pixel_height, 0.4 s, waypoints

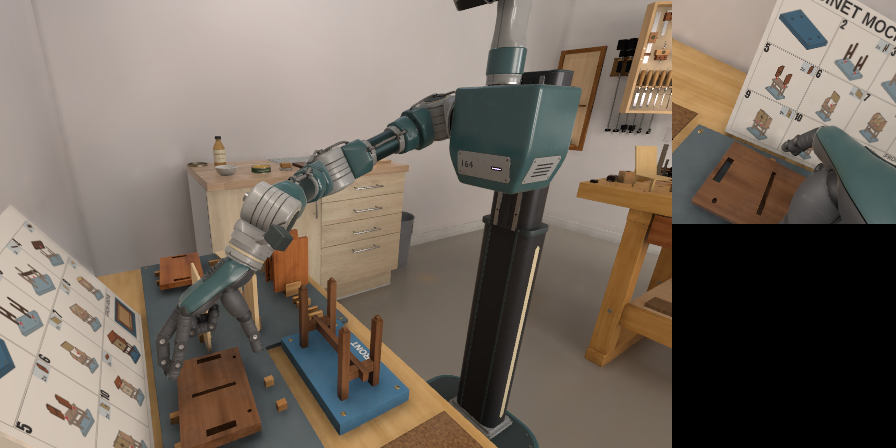R -166 338 404, 9 97 -20, -91 0 -42, 96, tips 15 -12 123, 24 101 126, 7 106 126, -10 40 66, -21 39 60. Base. Camera 418, 1 32 95, 100 -2 0

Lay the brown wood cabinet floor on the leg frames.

R213387027498500499500t500500501i500504498m500500500r500500500l500500499 B500500500
